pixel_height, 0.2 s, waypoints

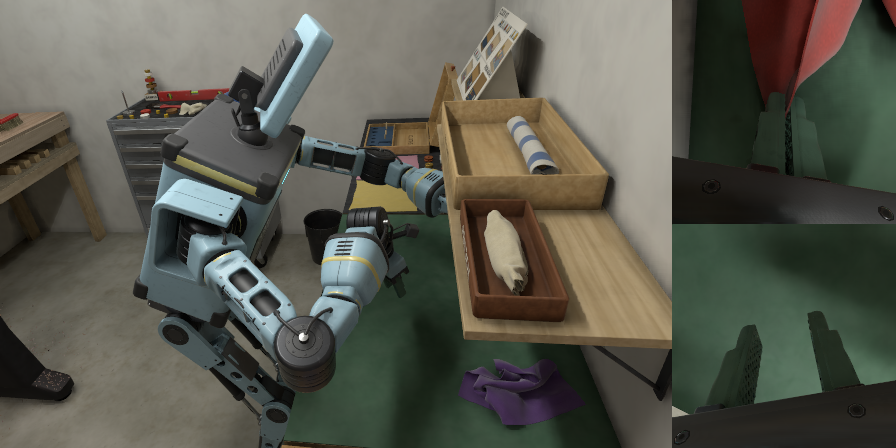R 82 684 832, 27 95 16, 53 0 -85, 35. L 397 795 997, 48 83 -29, -83 54 16, 2. Base. Camera 833, -4 52 86, 100 8 0

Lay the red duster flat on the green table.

R392285149499499501500 L495265045501499502498 B500500500
